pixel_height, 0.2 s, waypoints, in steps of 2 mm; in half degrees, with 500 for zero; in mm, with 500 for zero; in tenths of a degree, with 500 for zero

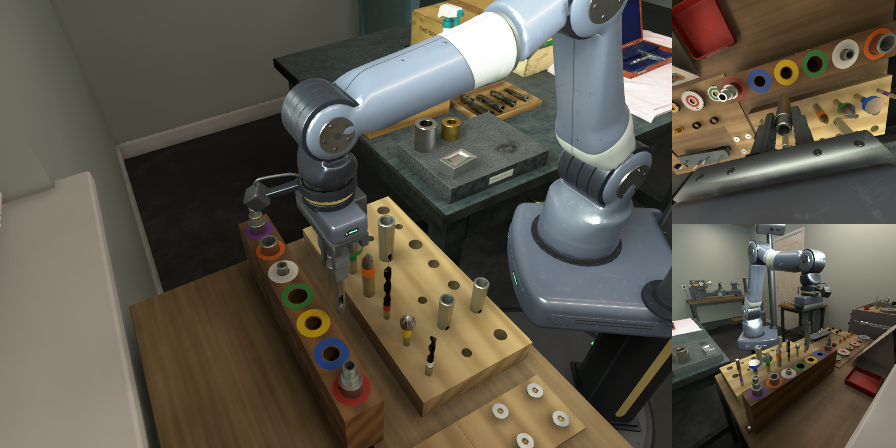R -31 470 437, 0 100 0, -46 0 89, 24. Base. Camera 1506, -4 67 74, 100 6 0

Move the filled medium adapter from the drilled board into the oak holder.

R310267516500500501489 B500500500
